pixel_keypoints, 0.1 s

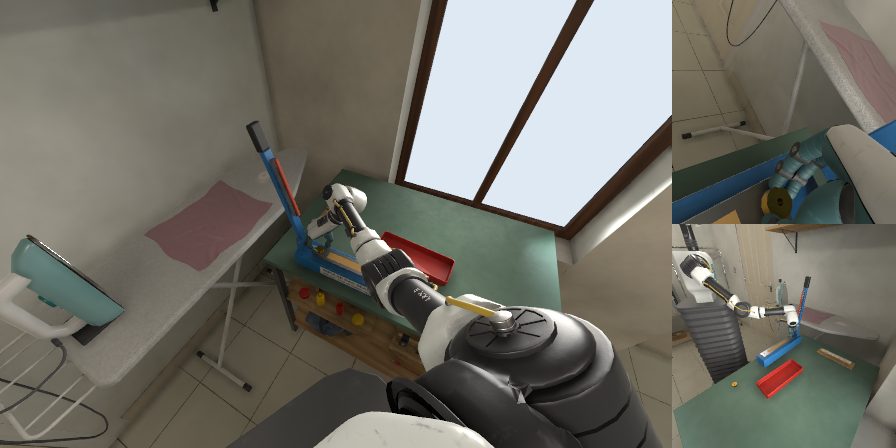R -55 84 880, -1 69 73, -99 9 -10, 19, tips 16 29 124, 24 63 125, 6 63 125, -10 43 56, -22 41 51. Base. Head -33 46. Camera 792, 0 -69 -72

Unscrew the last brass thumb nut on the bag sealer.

R482499500487534498480535501t500499500i500499500m500499500r500500500l500500500
